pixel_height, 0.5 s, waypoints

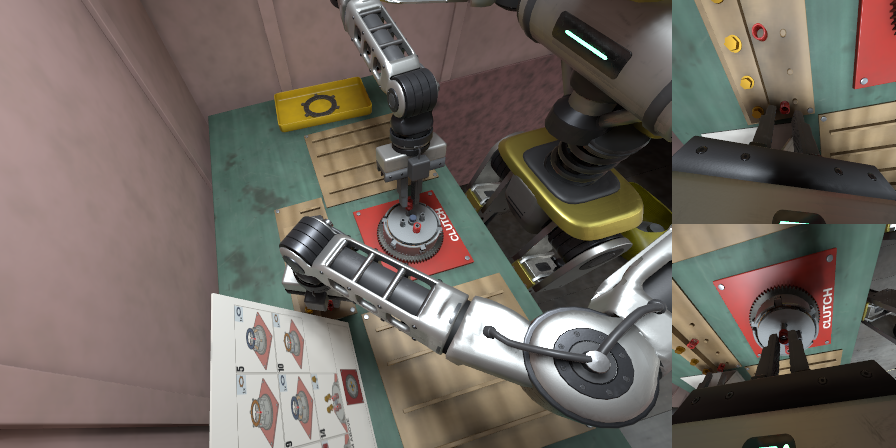R 99 498 375, 6 98 -20, 96 0 27, 14. L -67 555 194, 0 100 1, 99 0 -17, 24. Base. Camera 599, -8 84 54, 100 9 0

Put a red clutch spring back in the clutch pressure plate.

R409200096504500501494 L327298045 B500500500
